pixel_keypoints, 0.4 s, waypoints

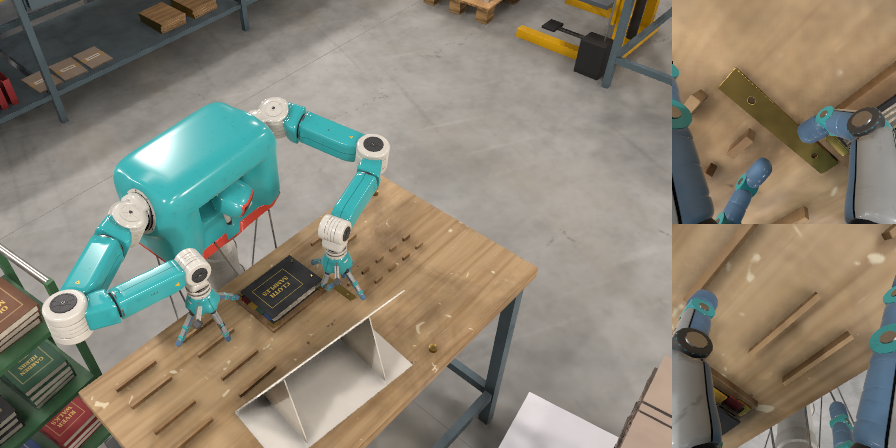R -327 254 1749, 5 71 70, -74 -44 51, 126, tips 0 -73 123, 95 0 110, 0 72 124, -96 0 109. L 5 164 1921, 4 70 72, -69 54 -49, 33, tips 0 23 111, 96 0 109, 0 -23 111, -96 0 108. Base. Camera 1494, -4 -71 -71

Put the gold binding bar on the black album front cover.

Rt500500500i501500499m500499500r501500501 L499553510495601510506588508t500499500i500500500m500500500r500500500 B500500500
